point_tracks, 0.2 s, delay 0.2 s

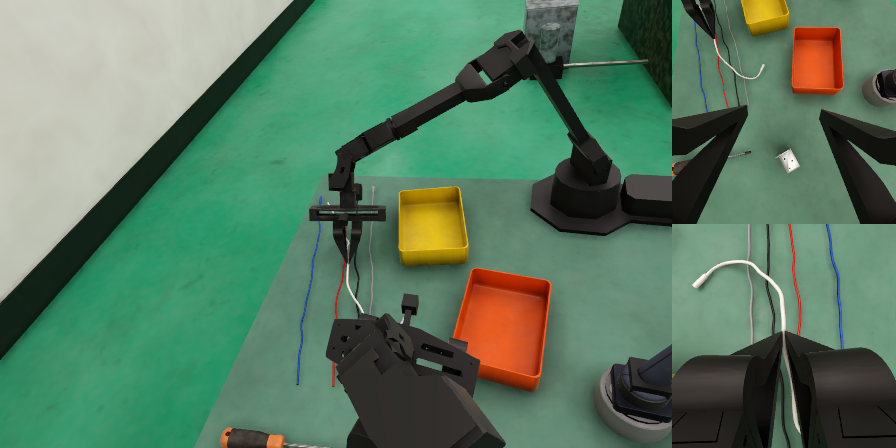R 25 67 914, 2 98 20, -99 -1 11, 2. L 95 149 543, 32 19 93, 91 19 -36, 66. Camera 728, -18 -73 -66
0: (346.6, 197.3, 0.889)
1: (352.8, 256.3, 0.913)
2: (341.9, 256.1, 0.915)
10: (394.3, 356.2, 0.432)
11: (450.7, 358.1, 0.528)
12: (380.5, 337.4, 0.558)

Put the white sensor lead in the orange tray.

0: (342.1, 161.3, 0.835)
1: (350.9, 224.5, 0.859)
2: (340.4, 225.1, 0.859)
10: (394.2, 356.0, 0.432)
11: (450.6, 357.9, 0.527)
12: (380.4, 337.3, 0.558)
